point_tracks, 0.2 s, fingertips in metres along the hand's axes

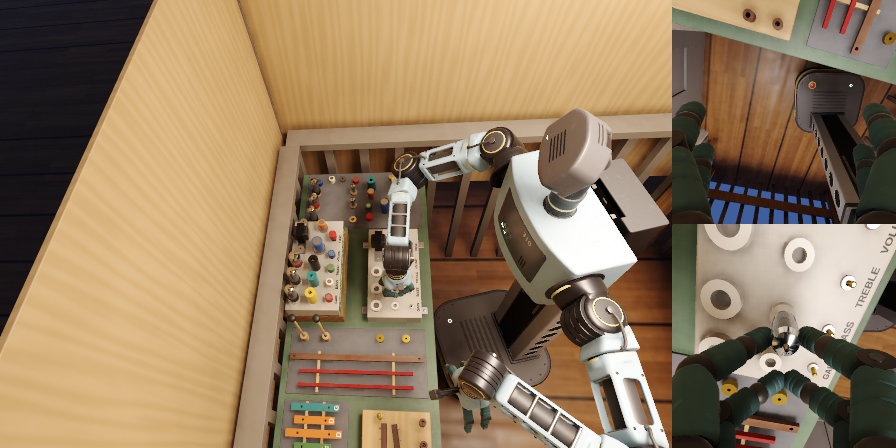R 188 201 1320, 12 51 85, 97 -24 0, 15, tips 19 -15 130, 19 17 130, -19 6 127, -19 -6 127. L 293 387 968, 12 51 85, -19 -83 53, 112, tips 19 66 131, 19 -66 131, -19 -66 131, -19 66 131. Base. Camera 2176, -12 -51 -85
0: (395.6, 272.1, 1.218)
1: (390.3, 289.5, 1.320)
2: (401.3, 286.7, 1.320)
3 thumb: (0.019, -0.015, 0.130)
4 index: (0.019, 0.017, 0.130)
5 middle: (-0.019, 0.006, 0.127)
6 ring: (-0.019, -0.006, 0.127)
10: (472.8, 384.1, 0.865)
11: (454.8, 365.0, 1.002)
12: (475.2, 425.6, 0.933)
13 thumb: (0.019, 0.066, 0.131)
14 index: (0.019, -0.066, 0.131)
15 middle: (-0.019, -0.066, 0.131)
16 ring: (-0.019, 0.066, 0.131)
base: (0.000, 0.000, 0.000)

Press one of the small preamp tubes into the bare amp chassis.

0: (395.1, 272.6, 1.221)
1: (392.1, 289.3, 1.323)
2: (398.6, 287.7, 1.323)
3 thumb: (0.019, -0.005, 0.126)
4 index: (0.019, 0.002, 0.125)
5 middle: (-0.019, 0.002, 0.125)
6 ring: (-0.019, -0.002, 0.125)
10: (472.8, 384.0, 0.866)
11: (454.8, 364.9, 1.002)
12: (475.2, 425.5, 0.933)
